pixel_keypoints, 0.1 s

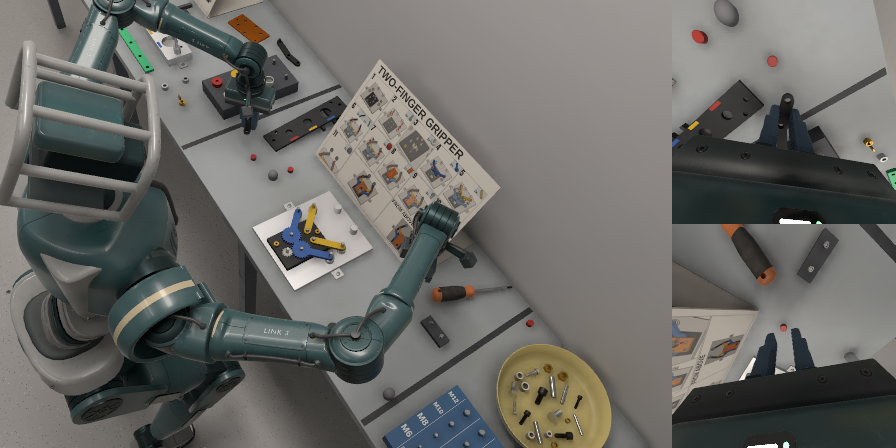R 165 106 1257, -12 53 84, -19 82 -54, 22. L -217 -253 1473, -14 53 84, -96 -27 1, 15. Base. Camera 1995, 13 -53 -84

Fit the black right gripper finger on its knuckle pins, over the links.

R589531500 L414297500409346500417350500 B500502496
